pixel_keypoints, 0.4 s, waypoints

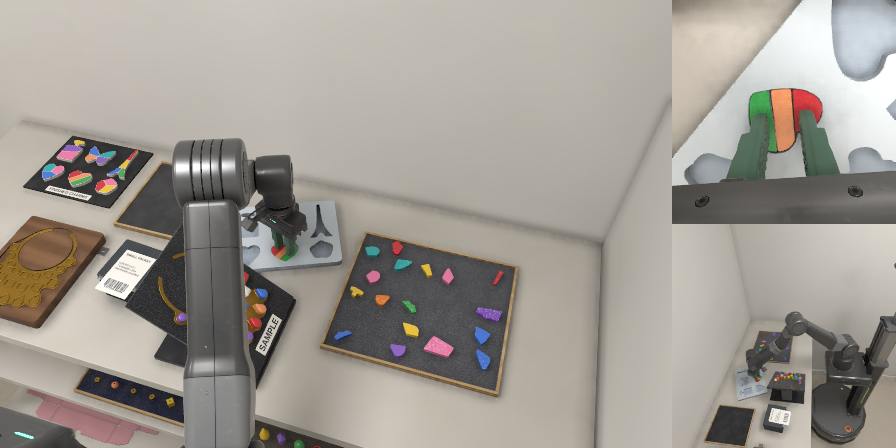R -118 52 1402, 2 68 73, -79 -43 43, 23. Base. Camera 1084, -2 -68 -73

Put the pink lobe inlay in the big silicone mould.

R445472492460537488438517496 B500500500
